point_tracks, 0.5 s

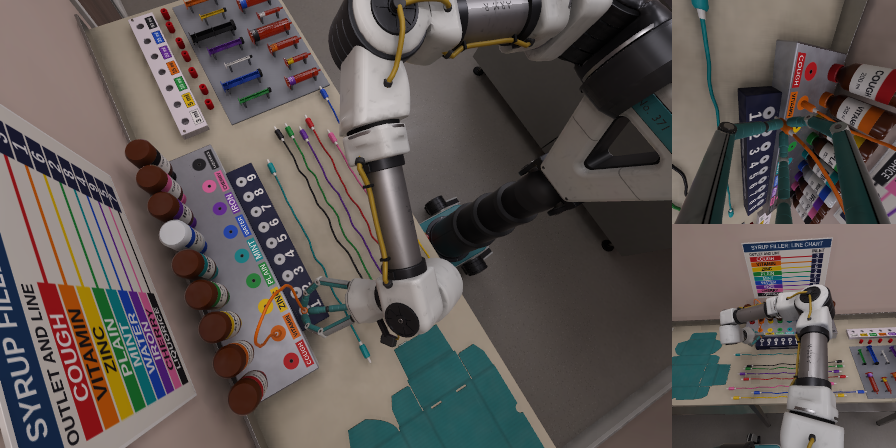R -58 184 662, -70 30 65, -71 -18 -68, 10, tips 0 -8 199, 11 6 199, -12 6 199. Base. Camera 784, 7 -26 -96
0: (348.5, 302.3, 0.584)
1: (312.7, 309.8, 0.672)
2: (301.9, 309.9, 0.652)
3: (0.000, -0.008, 0.199)
4: (0.011, 0.006, 0.199)
5: (-0.012, 0.006, 0.199)
base: (0.000, 0.000, 0.000)

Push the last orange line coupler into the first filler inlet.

0: (346.3, 301.9, 0.597)
1: (310.9, 309.3, 0.684)
2: (303.6, 309.7, 0.670)
3: (-0.001, -0.007, 0.198)
4: (-0.006, 0.003, 0.194)
5: (0.007, 0.001, 0.192)
